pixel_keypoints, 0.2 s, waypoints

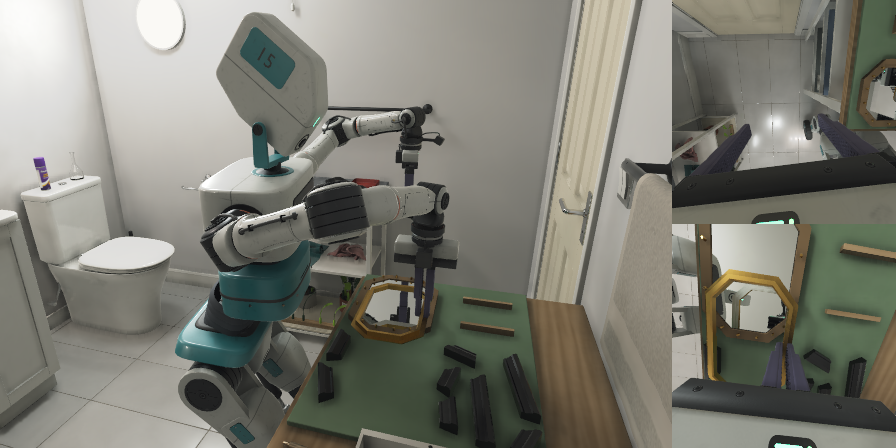R 192 190 1026, 1 94 35, 95 10 -28, 7. L 230 -75 1472, 1 93 36, -17 35 -92, 124. Base. Camera 642, -1 -93 -36

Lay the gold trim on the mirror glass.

R588537558581605556589607559 L573408500570474500572453500 B500500500
